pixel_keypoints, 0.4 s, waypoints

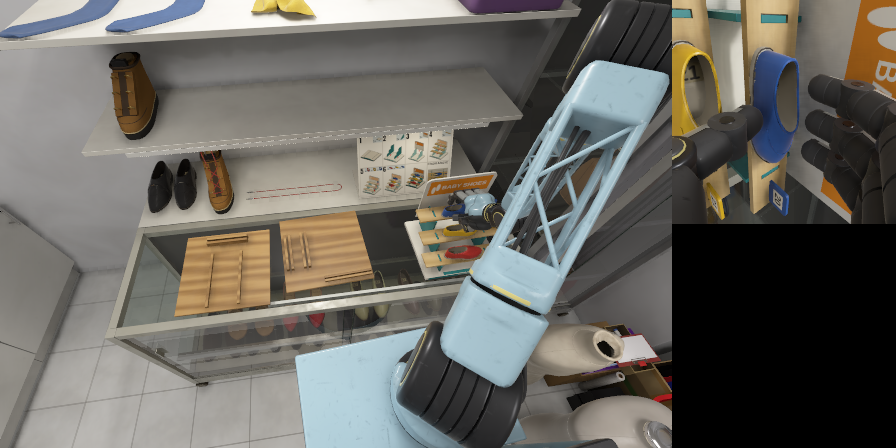R 439 -53 1091, -11 -12 99, -12 -98 -13, 34, tips 0 -29 176, 30 27 178, 0 28 178, -30 27 178. Base. Head -12 53. Camera 1960, 0 -60 -80

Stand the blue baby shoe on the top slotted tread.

R643479503623485502622466503t500501500i500500500m500500500r500499500
